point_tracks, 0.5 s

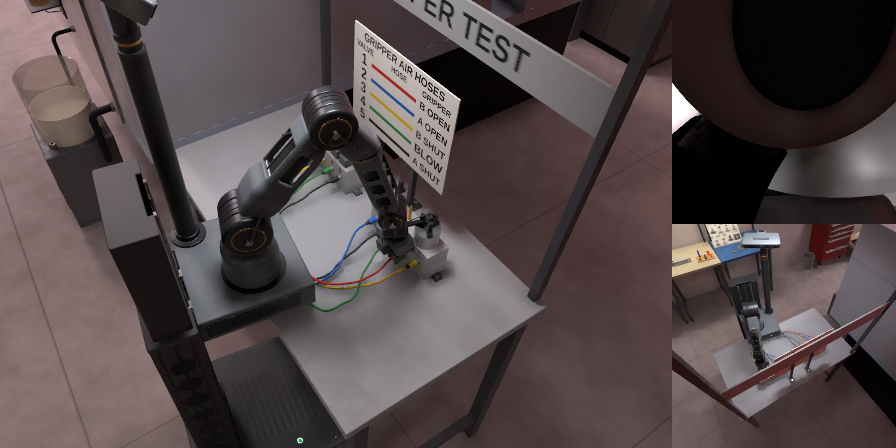R 161 80 1497, 15 58 80, 53 63 -56, 16. Base. Camera 1227, 0 -67 -75
0: (393.0, 227.0, 1.402)
1: (392.0, 248.8, 1.507)
2: (399.9, 257.7, 1.487)
base: (0.000, 0.000, 0.000)

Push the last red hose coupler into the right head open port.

0: (392.1, 227.3, 1.402)
1: (389.5, 247.1, 1.512)
2: (401.1, 259.9, 1.483)
base: (0.000, 0.000, -0.001)
